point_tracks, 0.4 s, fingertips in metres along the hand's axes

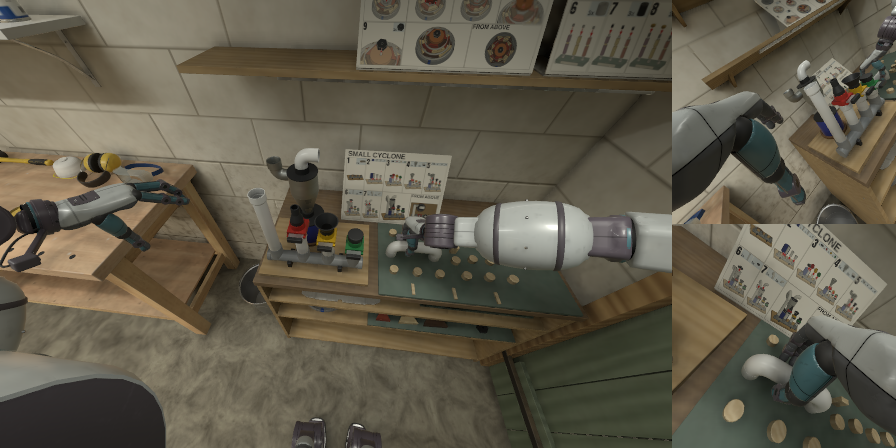R 264 76 824, 0 65 76, 10 -75 65, 45, tips 21 25 153, 30 90 155, 6 91 155. L -435 -6 561, 24 34 91, -54 83 -17, 119, tips 21 14 152, 30 -130 154, 6 -130 154. Base. Camera 754, 0 -66 -75
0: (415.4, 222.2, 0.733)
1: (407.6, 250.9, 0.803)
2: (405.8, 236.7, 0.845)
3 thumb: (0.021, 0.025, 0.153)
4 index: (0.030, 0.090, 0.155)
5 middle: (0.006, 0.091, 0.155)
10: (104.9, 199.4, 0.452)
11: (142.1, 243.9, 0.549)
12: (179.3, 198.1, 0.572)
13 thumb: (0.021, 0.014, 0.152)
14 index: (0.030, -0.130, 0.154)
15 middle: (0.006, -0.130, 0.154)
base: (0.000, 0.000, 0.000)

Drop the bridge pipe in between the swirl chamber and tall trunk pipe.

0: (415.3, 222.9, 0.735)
1: (407.1, 248.8, 0.812)
2: (405.9, 239.6, 0.839)
3 thumb: (0.022, 0.035, 0.152)
4 index: (0.030, 0.079, 0.153)
5 middle: (0.006, 0.083, 0.154)
10: (104.8, 199.5, 0.452)
11: (142.1, 243.9, 0.549)
12: (179.2, 198.2, 0.573)
